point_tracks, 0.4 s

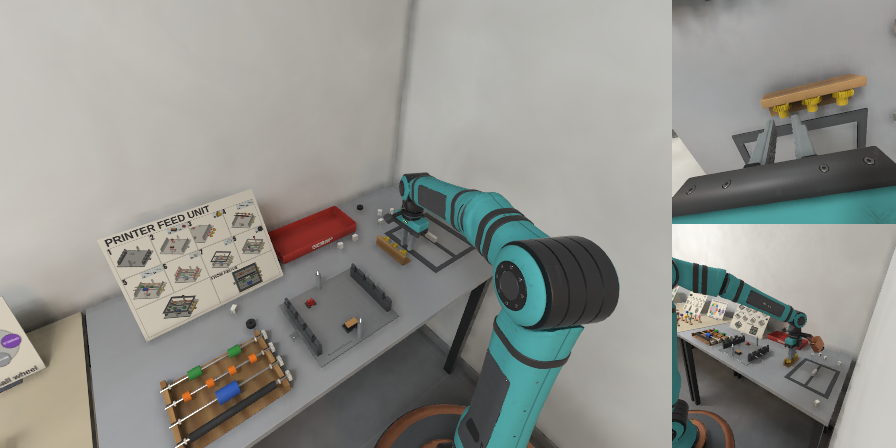R 241 68 1100, 1 79 61, -57 -49 66, 22. Camera 793, -1 -79 -61
0: (410.7, 214.4, 1.027)
1: (410.6, 246.4, 1.086)
2: (401.8, 239.8, 1.113)

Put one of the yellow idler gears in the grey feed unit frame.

0: (409.0, 220.9, 1.043)
1: (409.1, 252.1, 1.102)
2: (400.4, 245.4, 1.129)
